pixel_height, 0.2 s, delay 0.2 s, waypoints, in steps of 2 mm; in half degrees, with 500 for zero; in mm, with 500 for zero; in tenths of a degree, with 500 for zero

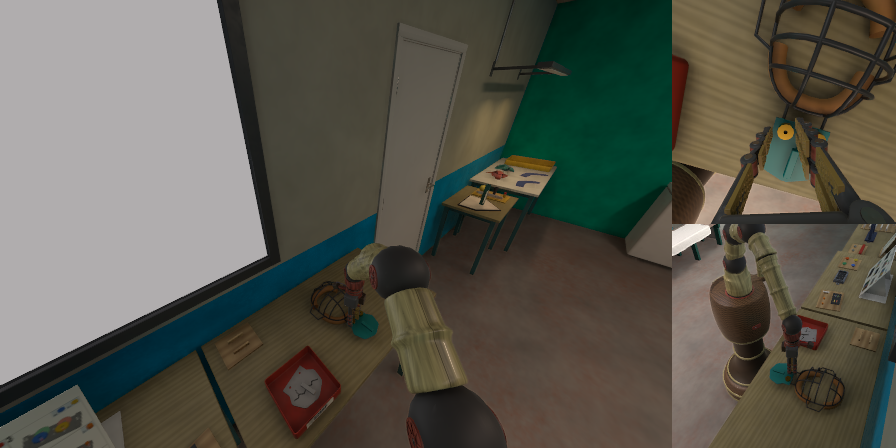R 73 858 626, 0 100 0, 42 0 91, 37. Base. Camera 1770, 0 51 86, 100 0 0

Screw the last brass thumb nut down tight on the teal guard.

R351317457500396500500 B501501500
